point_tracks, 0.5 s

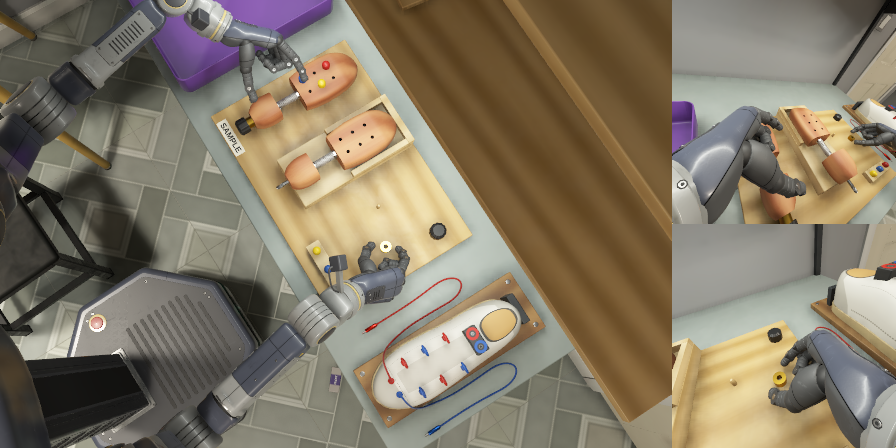R 95 49 1306, 9 -57 82, 99 14 -2, 23, tips 16 20 124, 15 72 126, 6 44 75, -10 41 66, -21 39 60. L -107 -257 1255, 32 83 45, -92 39 -7, 59, tips 15 3 124, 15 -97 125, 6 -44 74, -10 -40 66, -21 -39 60. Base. Camera 1329, 1 -16 -99
0: (382.2, 289.1, 1.208)
1: (373.4, 246.9, 1.306)
2: (395.7, 250.1, 1.305)
3: (0.016, 0.020, 0.124)
4: (0.015, 0.072, 0.126)
5: (0.006, 0.044, 0.075)
6: (-0.010, 0.041, 0.066)
7: (-0.021, 0.039, 0.060)
10: (252.7, 21.3, 1.201)
11: (257.2, 92.2, 1.252)
12: (296.7, 76.1, 1.258)
13: (0.015, 0.003, 0.124)
14: (0.015, -0.097, 0.125)
15: (0.006, -0.044, 0.074)
16: (-0.010, -0.040, 0.066)
17: (-0.021, -0.039, 0.060)
base: (0.000, 0.000, 0.000)

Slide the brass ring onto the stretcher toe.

0: (382.0, 288.3, 1.220)
1: (376.6, 247.0, 1.318)
2: (392.1, 249.2, 1.318)
3: (0.015, 0.027, 0.125)
4: (0.015, 0.062, 0.126)
5: (0.006, 0.044, 0.074)
6: (-0.010, 0.041, 0.065)
10: (252.7, 21.2, 1.201)
11: (257.2, 92.1, 1.252)
12: (296.6, 76.1, 1.258)
14: (0.016, -0.097, 0.125)
